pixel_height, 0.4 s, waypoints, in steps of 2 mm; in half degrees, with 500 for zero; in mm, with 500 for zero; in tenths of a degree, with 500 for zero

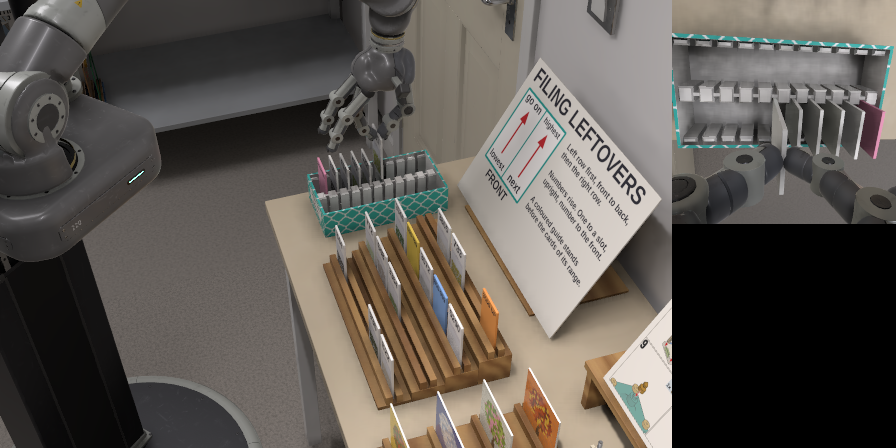R 26 1007 1390, -11 99 -4, -96 -12 -27, 0, tips 0 -13 175, 30 94 176, 0 9 178, -30 94 176. Base. Camera 1946, -3 67 75, 100 5 0

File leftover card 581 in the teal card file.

R376135460501499499501t500508497i500500500m500486494r500500500 B500500500
